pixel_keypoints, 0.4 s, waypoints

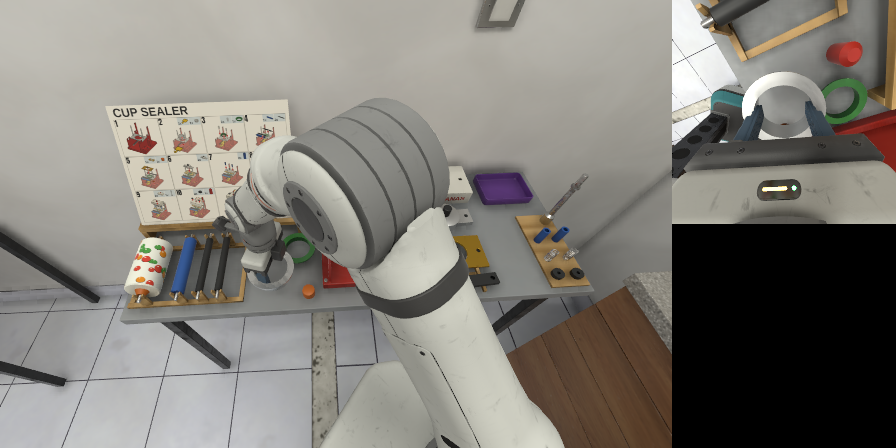R -155 106 733, -1 59 81, 23 -78 58, 59. Base. Head 36 53. Camera 736, 0 -60 -80

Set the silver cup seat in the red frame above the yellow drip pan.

R445479410445556414462508427 B500500500
